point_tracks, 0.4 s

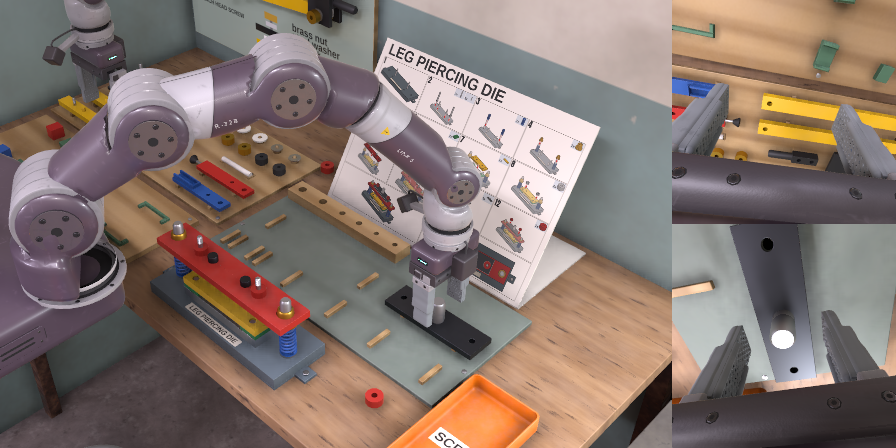R 152 117 1298, 0 80 60, 71 -42 56, 65. L -402 -210 1549, 1 79 62, -71 -43 56, 94. Base. Camera 934, 0 -79 -61
0: (445.0, 238.1, 1.225)
1: (419.6, 316.4, 1.274)
2: (457.2, 288.8, 1.322)
10: (93.8, 40.6, 1.475)
11: (87.9, 91.9, 1.581)
12: (124.7, 114.9, 1.517)
base: (0.000, 0.000, 0.000)

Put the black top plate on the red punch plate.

0: (443.3, 249.3, 1.238)
1: (418.3, 326.4, 1.286)
2: (455.6, 298.7, 1.334)
10: (93.8, 40.6, 1.475)
11: (87.8, 91.9, 1.581)
12: (124.6, 114.9, 1.518)
